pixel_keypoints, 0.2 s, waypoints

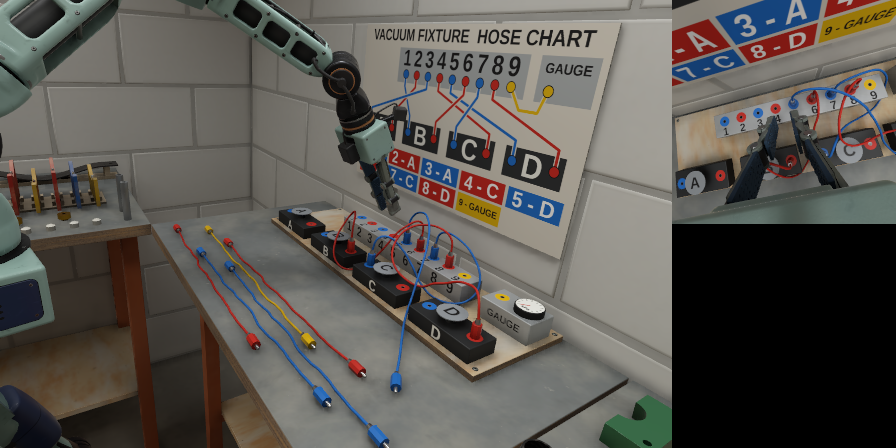R 105 -45 950, 34 75 56, 53 33 -78, 24. Base. Camera 1287, 6 -93 -36

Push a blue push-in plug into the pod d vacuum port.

R524363480535435482548444481 B500500500
